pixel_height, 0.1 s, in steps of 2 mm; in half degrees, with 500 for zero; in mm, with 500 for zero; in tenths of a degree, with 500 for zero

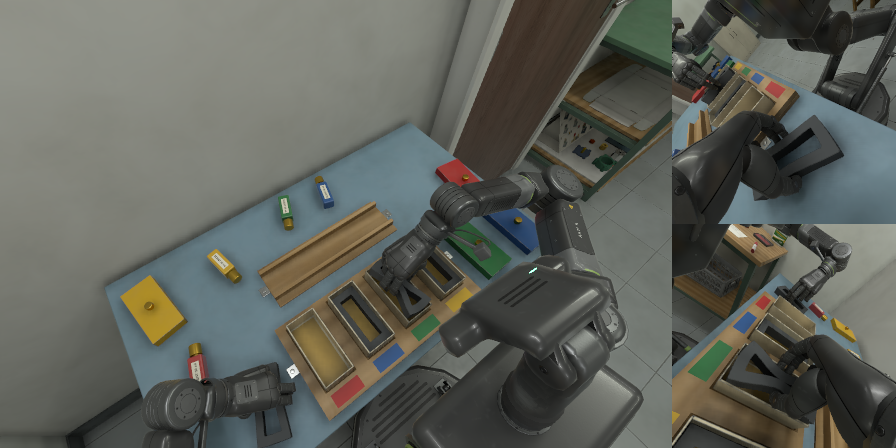R 140 710 294, -6 99 -9, -81 -10 -58, 30, tips 15 23 124, 24 68 125, 6 68 125, -10 41 65, -21 40 59. L -147 759 55, 0 100 0, -96 0 -29, 56, tips 15 -12 125, 24 -84 125, 6 -82 125, -10 -40 65, -21 -39 59. Base. Camera 1586, -1 84 54, 100 1 0

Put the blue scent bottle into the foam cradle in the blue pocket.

R397284436506500492501t500499500i500501500m500500500l500500500 L266402413500500500495t500497500i500502501m500502500r500500498l500500498 B500500500
